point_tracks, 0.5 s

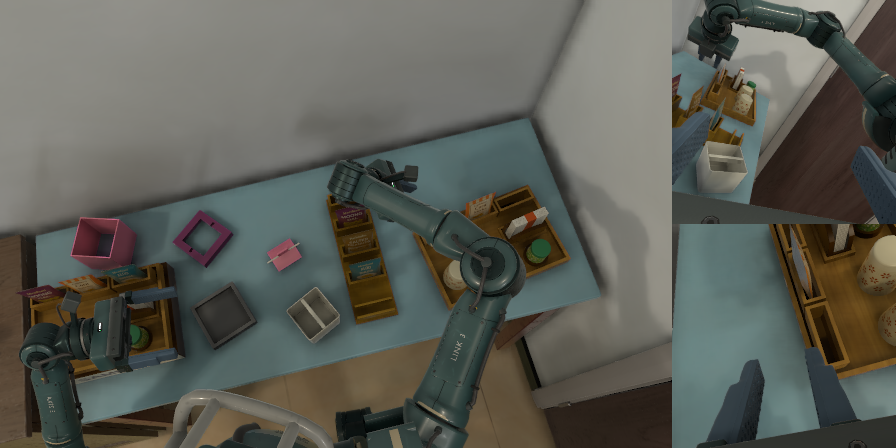R 158 -54 1177, 66 10 75, 29 88 -38, 33. L -281 165 976, 98 -18 7, 18 75 -64, 110. Base. Camera 1236, -7 -35 -93
0: (377.1, 187.5, 1.088)
1: (408.2, 185.2, 1.188)
2: (417.3, 207.7, 1.167)
10: (96.3, 335.1, 0.968)
11: (168.1, 355.8, 0.934)
12: (168.3, 289.6, 1.017)
base: (0.000, 0.000, 0.000)

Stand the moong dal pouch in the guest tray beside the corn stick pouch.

0: (319.3, 190.3, 1.097)
1: (355.9, 188.9, 1.196)
2: (362.5, 211.9, 1.176)
10: (96.3, 335.2, 0.968)
11: (168.1, 355.9, 0.935)
12: (168.3, 289.6, 1.018)
